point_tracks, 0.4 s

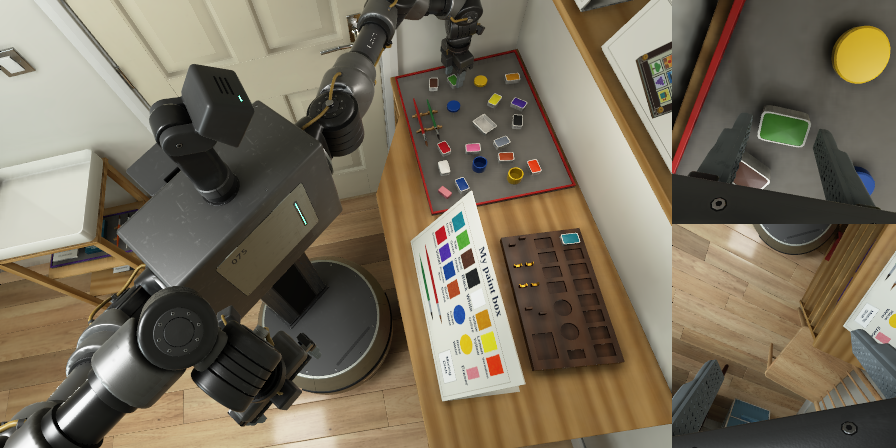R -74 238 671, 16 41 90, 66 -72 21, 110. L 375 -467 1421, 15 41 90, 41 80 -44, 54. Base. Camera 1178, -16 -41 -90
0: (261.1, 373.1, 0.563)
1: (255.2, 417.2, 0.657)
2: (314.9, 348.5, 0.684)
10: (456.7, 46.9, 1.313)
11: (459.4, 83.6, 1.404)
12: (447.3, 68.2, 1.437)
base: (0.000, 0.000, 0.000)

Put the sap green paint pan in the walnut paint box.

0: (261.0, 373.2, 0.563)
1: (255.1, 417.3, 0.657)
2: (314.8, 348.6, 0.684)
10: (456.4, 49.3, 1.321)
11: (459.1, 85.6, 1.413)
12: (447.2, 70.2, 1.445)
